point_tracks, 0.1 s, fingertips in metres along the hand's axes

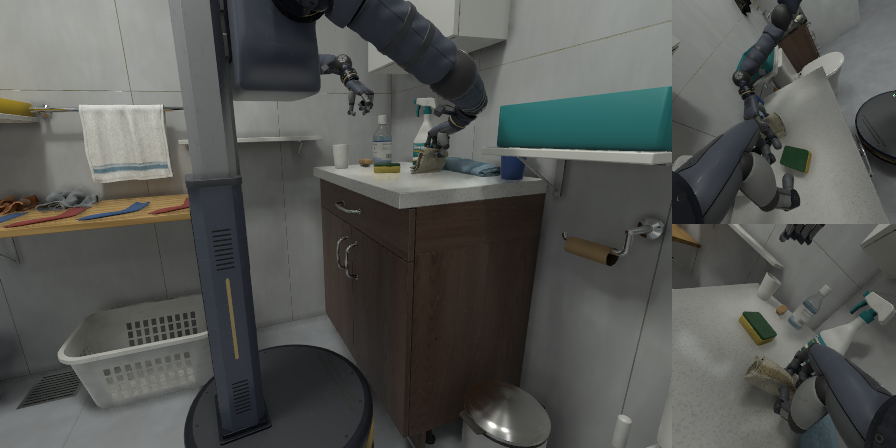R 330 -223 1118, -6 88 47, -37 -46 81, 0, tips 17 37 105, 18 58 108, 6 45 62, -10 43 56, -22 42 51. L 86 -396 1222, 4 97 26, -62 -18 76, 24, tips 17 -20 106, 16 -75 108, 6 -43 74, -10 -40 66, -22 -39 59. Base. Camera 1000, -3 -97 -26
0: (440.1, 120.4, 1.062)
1: (434.5, 157.8, 1.110)
2: (430.9, 156.0, 1.126)
3 thumb: (0.017, 0.037, 0.105)
4 index: (0.018, 0.058, 0.108)
5 middle: (0.006, 0.045, 0.062)
6 ring: (-0.010, 0.043, 0.056)
7 little: (-0.022, 0.042, 0.051)
10: (357.7, 80.8, 1.191)
11: (354.2, 116.2, 1.239)
12: (362.4, 115.4, 1.205)
13 thumb: (0.017, -0.020, 0.106)
14 index: (0.016, -0.075, 0.108)
15 middle: (0.006, -0.043, 0.074)
16 ring: (-0.010, -0.040, 0.066)
17 little: (-0.022, -0.039, 0.059)
base: (0.000, 0.000, 0.000)

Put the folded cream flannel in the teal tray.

0: (440.3, 115.7, 1.057)
1: (434.3, 153.2, 1.108)
2: (430.7, 151.4, 1.124)
3 thumb: (0.019, 0.046, 0.100)
4 index: (0.020, 0.048, 0.102)
6 ring: (-0.011, 0.043, 0.056)
7 little: (-0.021, 0.041, 0.051)
13 thumb: (0.017, -0.020, 0.107)
15 middle: (0.006, -0.043, 0.075)
17 little: (-0.021, -0.039, 0.059)
